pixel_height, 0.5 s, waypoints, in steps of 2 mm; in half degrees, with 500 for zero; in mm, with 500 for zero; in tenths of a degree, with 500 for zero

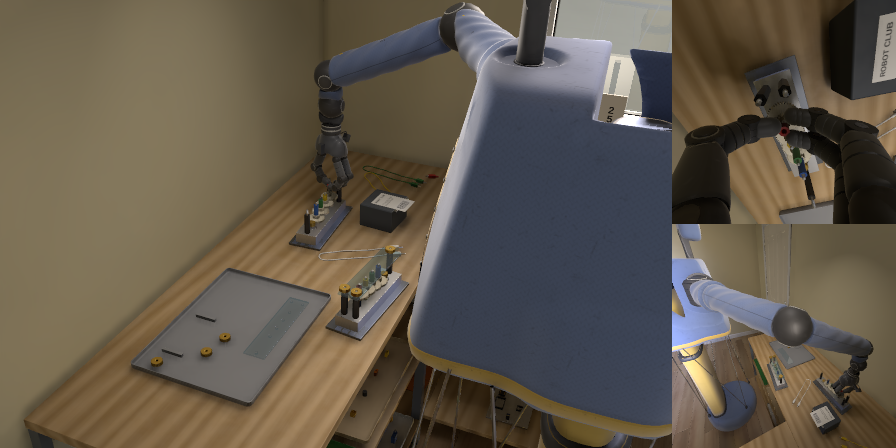R -9 1020 1989, 0 100 -5, 73 -3 -69, 4, tips 0 -15 159, 15 9 159, -15 14 160. Base. Camera 1127, 0 50 87, 100 -1 0

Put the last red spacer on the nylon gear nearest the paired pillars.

R330190046499500500497t500502499i500500500m500497499 B500500500
